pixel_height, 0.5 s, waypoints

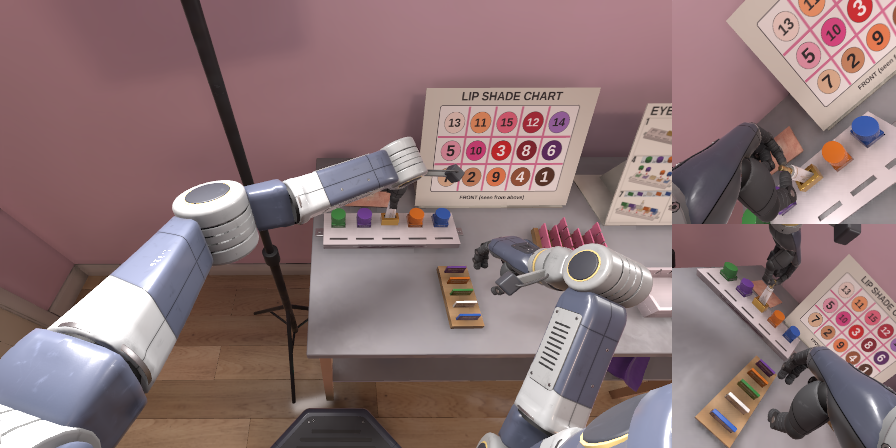R 309 566 296, 0 100 -1, -19 1 98, 43, tips 14 18 124, 23 76 125, 7 76 126, -10 40 66, -21 39 60. L 135 559 498, 0 100 -2, -11 -2 -99, 2, tips 17 -33 106, 19 -55 108, 6 -43 74, -9 -40 67, -21 -39 60. Base. Head 0 53. Camera 663, 0 80 60, 100 0 0

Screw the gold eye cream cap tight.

R488275097500500500501t499500500m500500500r500500499l500500500 L392198102500529500498t501494498i501503497m500500495r500500495l502500495 B500500500
